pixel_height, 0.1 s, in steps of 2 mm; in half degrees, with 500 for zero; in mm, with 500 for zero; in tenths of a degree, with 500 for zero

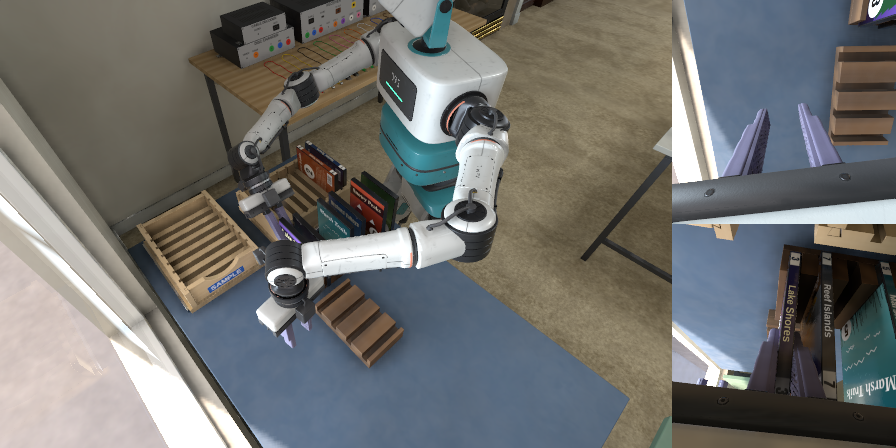R -119 797 595, 44 73 -52, 77 0 64, 14. L -86 765 344, 0 100 0, 65 0 76, 38. Base. Camera 1693, -1 77 64, 100 1 0

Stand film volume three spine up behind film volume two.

R290236466500500500496 L298331464 B500500500
